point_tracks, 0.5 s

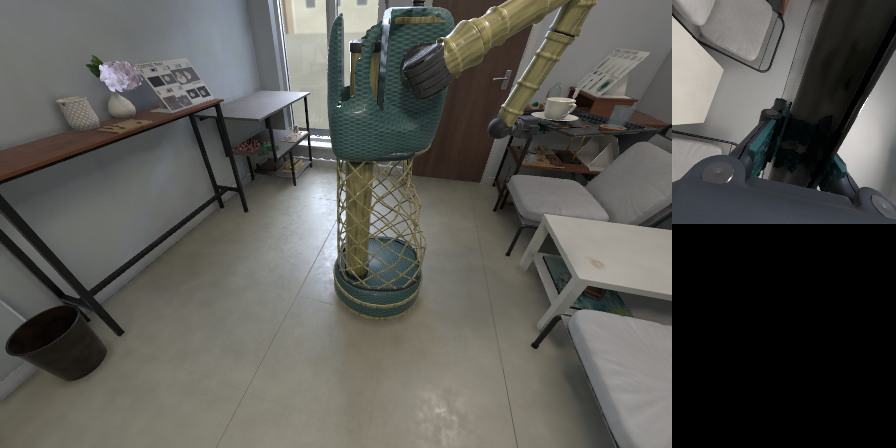R 903 -413 1113, 99 -8 12, 0 -83 -56, 7. Base. Camera 1409, -3 -80 -60
0: (523.1, 126.1, 1.099)
1: (547.4, 128.5, 1.120)
2: (550.4, 121.8, 1.105)
base: (0.000, 0.000, 0.000)

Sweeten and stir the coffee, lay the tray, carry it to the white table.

0: (522.6, 126.8, 1.101)
1: (548.3, 126.4, 1.116)
2: (550.2, 121.5, 1.104)
base: (0.135, 0.000, 0.002)
